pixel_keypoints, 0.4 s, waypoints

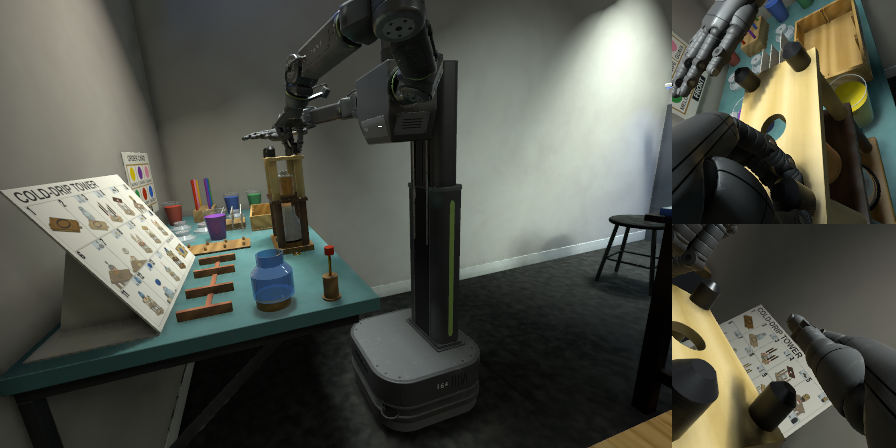R -232 -228 1009, -16 97 -21, -46 -26 -85, 25, tips 47 87 62, 23 121 81, 4 129 86, -15 122 82, -33 103 71. L -115 -219 874, 17 97 18, 71 1 -71, 16, tips 13 -25 104, 21 -53 105, 5 -53 105, -8 -35 47, -18 -35 43. Base. Camera 1032, -7 -97 -24

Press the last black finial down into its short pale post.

R437348500t500500501i500501499m500500500r500500500 L451321500464384496455388503t500504500i500496500m500496500r500500500l500500500 B500500500
